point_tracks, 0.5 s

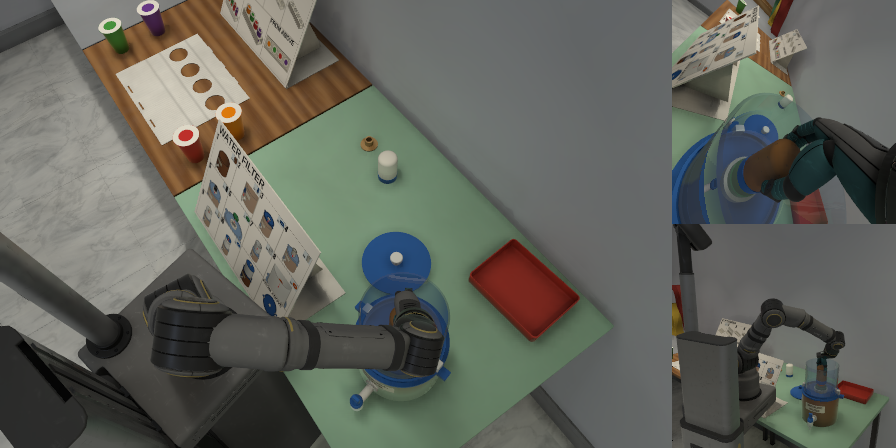R 122 175 984, 8 49 87, 4 -87 48, 43, tips 11 11 104, 18 67 105, 3 66 105. Base. Camera 1199, -7 -49 -87
0: (404.5, 295.0, 0.880)
1: (402.7, 336.3, 0.969)
2: (401.9, 303.1, 0.999)
3: (0.011, 0.011, 0.104)
4: (0.018, 0.067, 0.105)
5: (0.003, 0.066, 0.105)
base: (0.000, 0.000, 0.000)

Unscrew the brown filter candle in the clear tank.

0: (405.0, 295.3, 0.879)
1: (415.2, 324.7, 0.978)
2: (389.9, 315.9, 0.989)
3: (0.013, 0.031, 0.101)
4: (0.017, 0.054, 0.103)
5: (0.003, 0.058, 0.103)
